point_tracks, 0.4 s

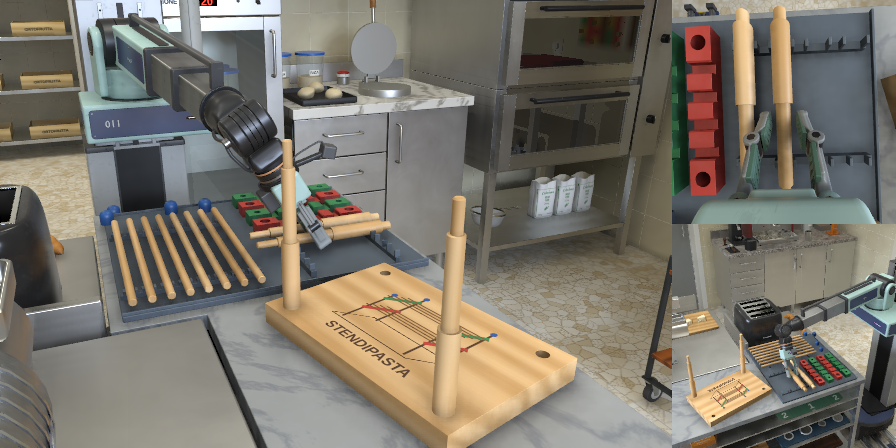R -33 19 1077, 46 74 49, 38 33 -86, 32. Base. Camera 437, 0 -93 -36
0: (281.5, 180.6, 1.018)
1: (310.9, 228.6, 1.100)
2: (321.6, 239.0, 1.055)
base: (0.000, 0.000, 0.000)

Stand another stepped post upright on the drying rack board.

0: (281.6, 180.4, 1.018)
1: (314.1, 231.6, 1.086)
2: (318.2, 235.6, 1.069)
